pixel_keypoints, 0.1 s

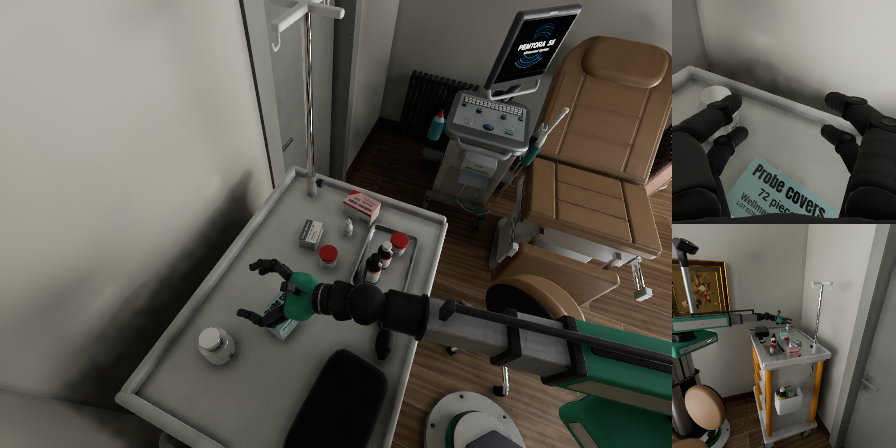R -174 144 650, -93 -1 36, 15 -91 38, 78, tips 18 -48 147, 18 47 147, -18 47 147, -18 -47 147. Camera 1819, 4 -60 -80

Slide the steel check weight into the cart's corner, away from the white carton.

R451639466394676458409600483t500500500i500500500m500500500r500500500
